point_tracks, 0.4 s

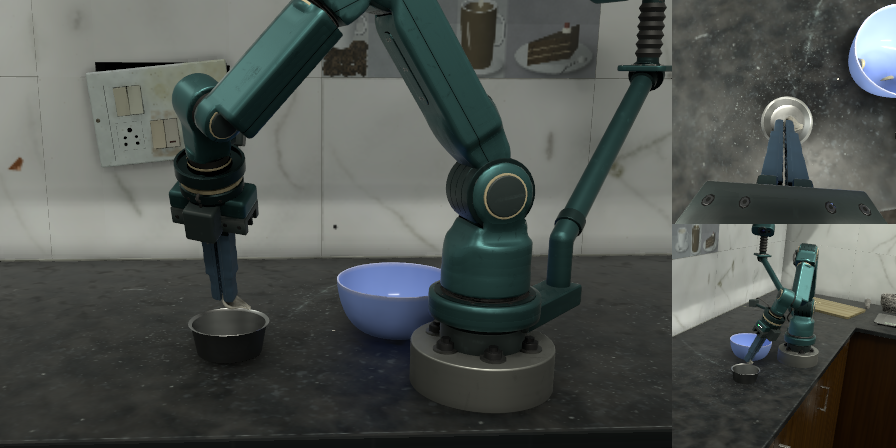R -125 72 829, -1 79 61, 96 17 -21, 2. Camera 332, 0 -98 -22
0: (213.2, 200.6, 0.756)
1: (214.0, 285.9, 0.832)
2: (232.5, 289.5, 0.827)

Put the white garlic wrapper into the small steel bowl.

0: (212.4, 203.4, 0.752)
1: (209.2, 288.8, 0.827)
2: (230.2, 293.1, 0.823)
